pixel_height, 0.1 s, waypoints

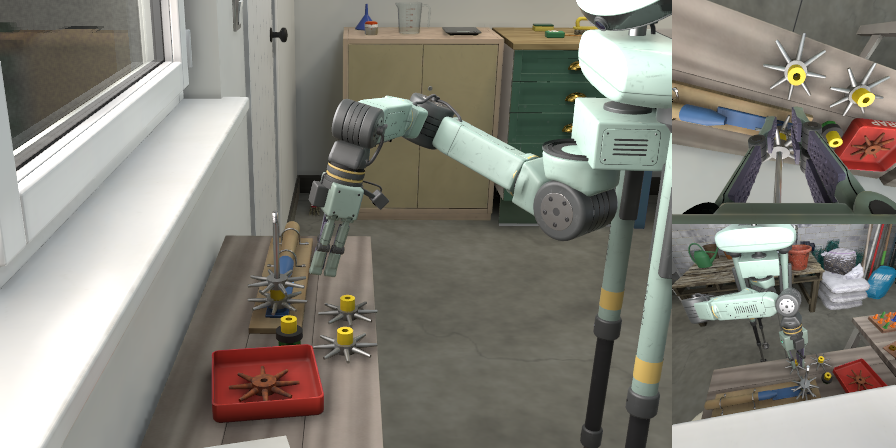R -23 544 1285, -24 97 -6, 26 0 -96, 19. Base. Camera 644, 0 35 94, 100 0 0

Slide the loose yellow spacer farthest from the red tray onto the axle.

R336265092498508508517 B500501500
